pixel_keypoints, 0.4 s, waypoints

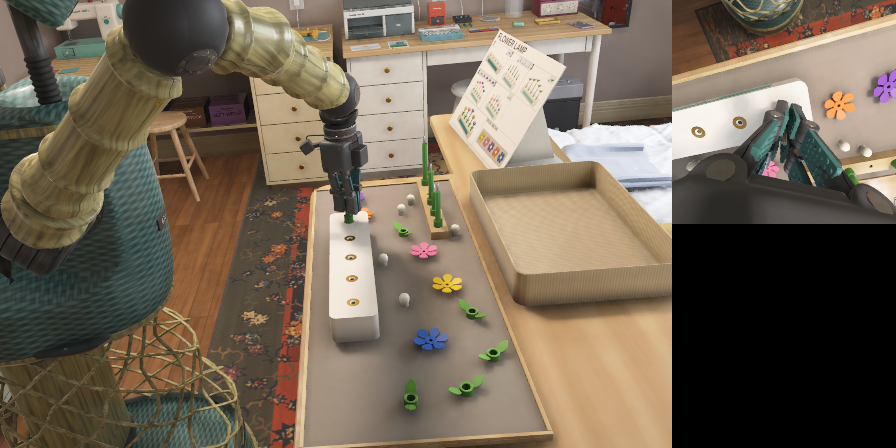R 23 -42 1244, 10 87 49, 50 -47 73, 3. Base. Camera 673, -9 -87 -49

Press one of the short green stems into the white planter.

R505387500506475495515462506 B500500500
